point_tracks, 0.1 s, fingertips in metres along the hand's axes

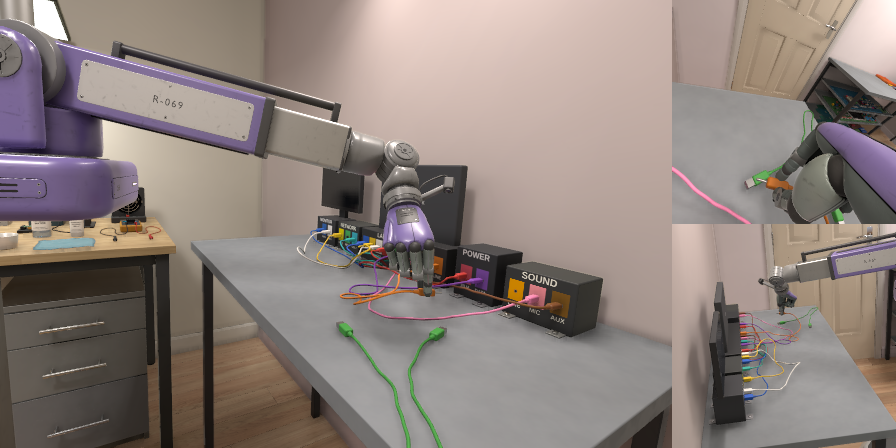R 144 101 573, 16 98 15, -13 17 -98, 0, tips 10 38 122, 16 57 121, 7 32 70, -8 29 64, -17 31 56. Base. Camera 248, 5 -99 -14
0: (414.9, 212.7, 0.555)
1: (424.0, 283.8, 0.582)
2: (425.4, 288.0, 0.563)
3 thumb: (0.010, 0.038, 0.122)
4 index: (0.016, 0.057, 0.121)
5 middle: (0.007, 0.032, 0.070)
6 ring: (-0.008, 0.029, 0.064)
7 little: (-0.017, 0.031, 0.056)
base: (0.000, 0.000, 0.000)

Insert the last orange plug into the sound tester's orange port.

0: (429.8, 213.0, 0.560)
1: (436.4, 282.4, 0.592)
2: (440.5, 286.7, 0.572)
3 thumb: (0.020, 0.067, 0.107)
4 index: (0.022, 0.032, 0.110)
5 middle: (0.007, 0.032, 0.069)
6 ring: (-0.008, 0.029, 0.063)
7 little: (-0.016, 0.031, 0.057)
